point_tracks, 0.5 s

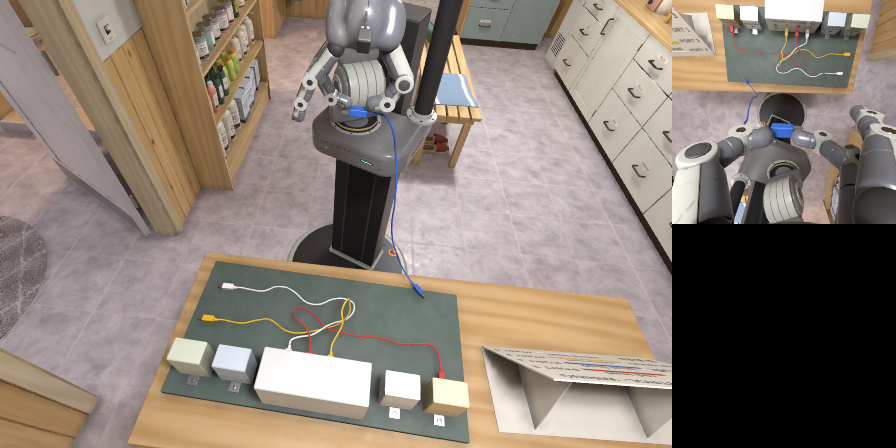R 36 -197 585, -4 68 74, -99 -12 6, 22, tips 0 -26 158, 30 95 176, 0 19 161, -30 100 174. Base. Camera 886, 4 -63 -78
0: (363.6, 29.0, 0.497)
1: (368.8, 107.6, 0.584)
2: (344.2, 105.1, 0.586)
3: (0.000, -0.026, 0.158)
4: (0.030, 0.095, 0.176)
5: (0.000, 0.019, 0.161)
6: (-0.030, 0.100, 0.174)
base: (0.000, 0.000, 0.000)

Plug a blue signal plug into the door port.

0: (362.2, 29.8, 0.497)
1: (363.3, 107.3, 0.586)
2: (347.3, 105.6, 0.587)
3: (0.000, -0.016, 0.153)
5: (0.000, 0.006, 0.154)
6: (-0.030, 0.100, 0.175)
